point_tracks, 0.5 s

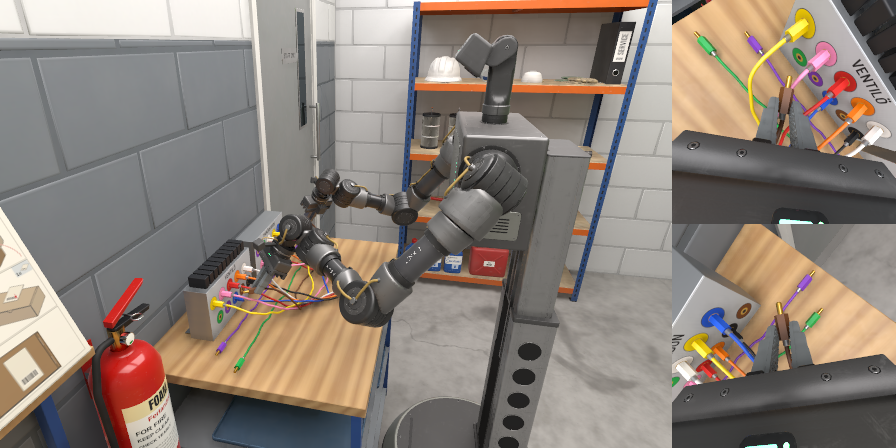R -110 -20 1637, -39 64 66, 77 -16 61, 15. L -221 180 1182, -54 82 21, -42 -47 78, 15. Base. Camera 771, 0 -92 -40
0: (318.1, 197.1, 1.557)
1: (303.4, 218.6, 1.626)
2: (310.6, 217.2, 1.648)
10: (278.5, 252.4, 1.156)
11: (255.4, 282.7, 1.195)
12: (258.7, 290.0, 1.168)
base: (0.000, 0.000, 0.000)

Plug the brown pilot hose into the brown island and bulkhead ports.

0: (314.0, 195.5, 1.555)
1: (300.0, 219.2, 1.615)
2: (303.1, 217.6, 1.630)
10: (279.2, 240.7, 1.202)
11: (261.1, 270.1, 1.253)
12: (260.4, 273.7, 1.235)
